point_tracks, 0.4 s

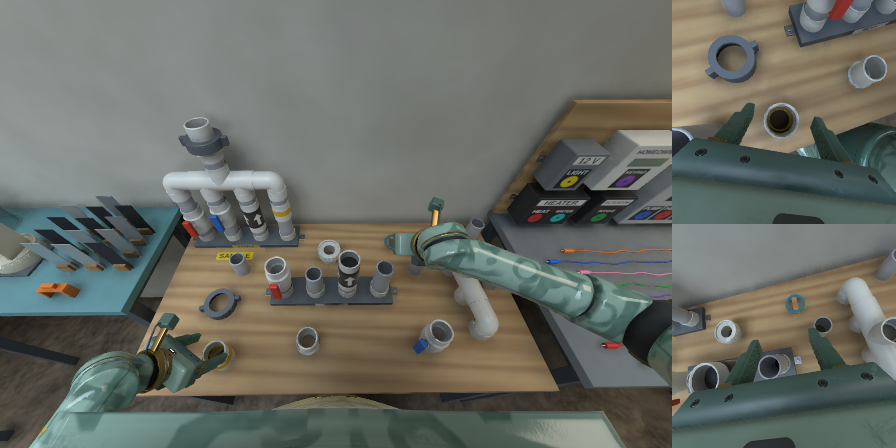R 183 47 617, -2 3 100, 100 0 2, 66. L -305 295 567, 25 22 94, 87 37 -32, 79. Base. Head 0 50. Camera 1457, 0 -64 -77
0: (424.1, 243.9, 0.497)
1: (389.3, 241.4, 0.616)
2: (422.4, 241.4, 0.618)
10: (158.8, 364.6, 0.454)
11: (221.7, 359.0, 0.551)
12: (192.3, 336.4, 0.583)
base: (0.000, 0.000, 0.000)
head: (-0.002, 0.873)

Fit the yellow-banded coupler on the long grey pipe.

0: (474.1, 235.7, 0.512)
1: (430.9, 237.7, 0.630)
2: (463.2, 237.8, 0.632)
10: (158.7, 364.5, 0.454)
11: (221.6, 358.9, 0.551)
12: (192.2, 336.3, 0.583)
